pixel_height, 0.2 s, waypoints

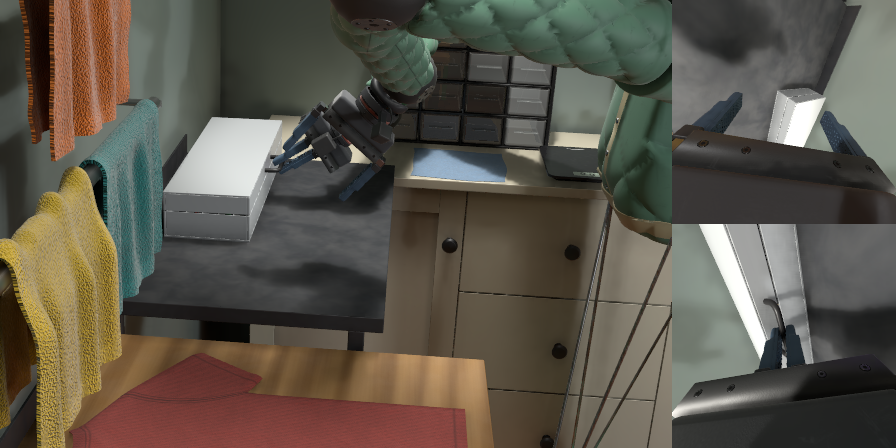R -74 641 1924, -83 56 6, 55 83 -4, 8. L -5 554 1648, -64 77 5, -77 -64 6, 110. Base. Camera 708, 2 37 93, 100 -4 0

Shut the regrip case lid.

R280165064500500500497 L317167155 B500500500
